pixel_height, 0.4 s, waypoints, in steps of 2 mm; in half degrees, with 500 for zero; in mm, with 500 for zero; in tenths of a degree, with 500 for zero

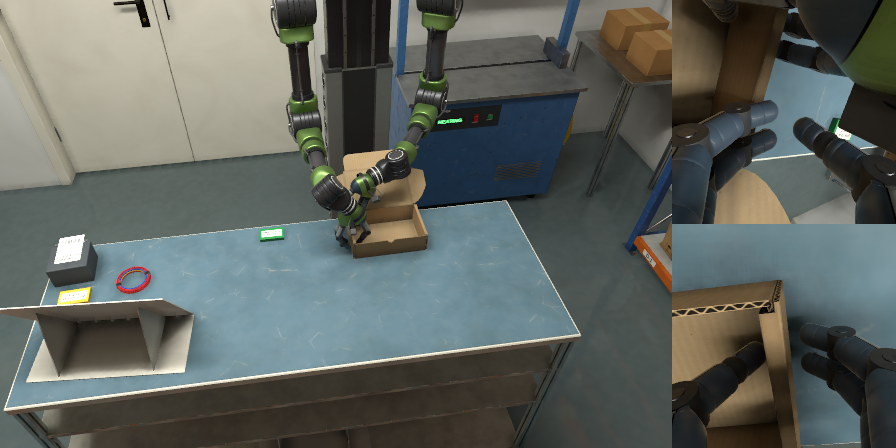R 20 1221 1193, 0 100 0, -99 0 -12, 23, tips 0 -21 146, 12 19 146, -12 19 147. L -1 1165 1260, -54 78 -31, -72 -62 -31, 11, tips 0 15 146, 12 -13 146, -12 -12 146. Base. Camera 2055, -2 69 72, 100 3 0

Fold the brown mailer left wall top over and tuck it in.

R351241417500500500501t500500500i500500500m500500500 L345217437501500499527t500500500i500477505m500469505
